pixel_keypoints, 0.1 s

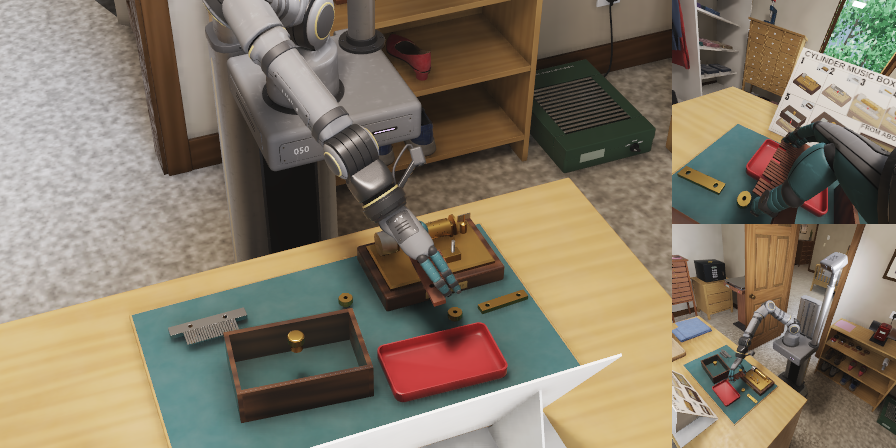R 151 67 1610, 48 61 63, 27 58 -77, 71, tips 13 -2 105, 20 84 105, 6 79 105. Base. Camera 1221, -3 -76 -65

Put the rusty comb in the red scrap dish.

R567497501601554494609604500t502532499i499480502m500484499 B500500500
